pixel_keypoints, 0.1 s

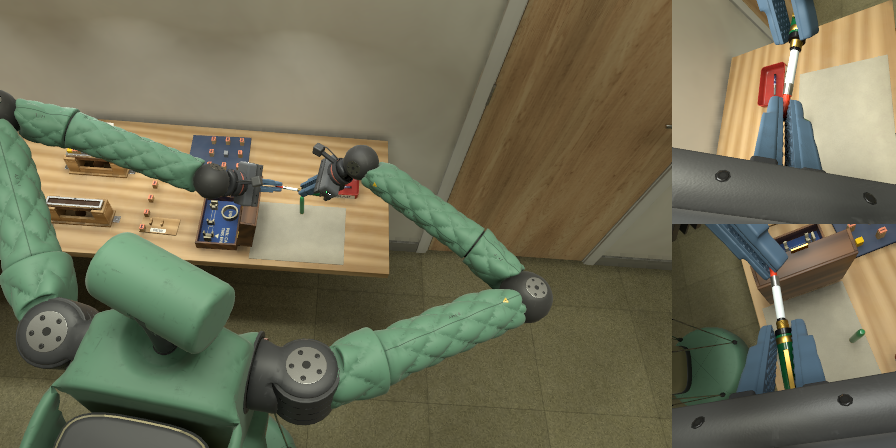R -86 -95 1465, -71 28 64, 17 -82 54, 15. L -164 -104 1472, 70 1 72, -17 97 15, 4. Camera 1482, 6 -54 -84

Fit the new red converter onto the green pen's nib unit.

R499425500467451503468443497 L407439500441447500443439500
